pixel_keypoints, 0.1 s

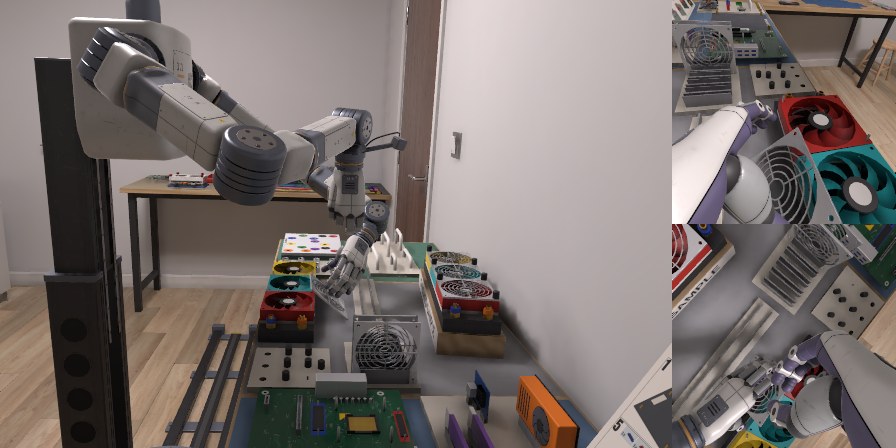R 36 -5 1121, -5 53 85, 0 85 -53, 14, tips 15 32 124, 24 62 125, 7 61 126, -10 40 66, -21 39 59. L -28 138 1245, -68 73 9, -10 -21 97, 96, tips 15 26 114, 21 -120 114, 4 -122 116, -13 -121 112, -28 -117 92. Base. Camera 1299, 3 -97 -22

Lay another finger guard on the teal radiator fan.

R519448501515483502515507499t500500500i500499500m500500500r500500500l500500500 L521531501486573501490595501t500501499i500500500l499498498 B500500500
